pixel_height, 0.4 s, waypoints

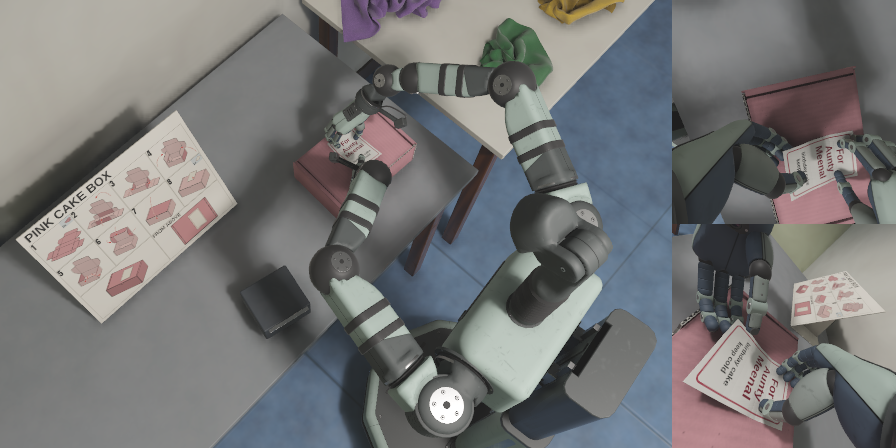R 53 1490 824, -2 100 -2, -91 -3 -40, 36, tips 13 15 104, 17 63 105, 3 65 105, -10 64 102. L 83 1470 747, 7 46 89, 16 -88 45, 26, tips 13 -20 104, 18 -59 105, 4 -59 105, -10 -59 102. Base. Camera 1585, 2 93 38, 100 -2 0

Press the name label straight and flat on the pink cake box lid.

R346140088499500500502t498498500i500500500m501499500r500500500 L357172120500500500499t500500500i500501500m500500500r500500500 B500500500
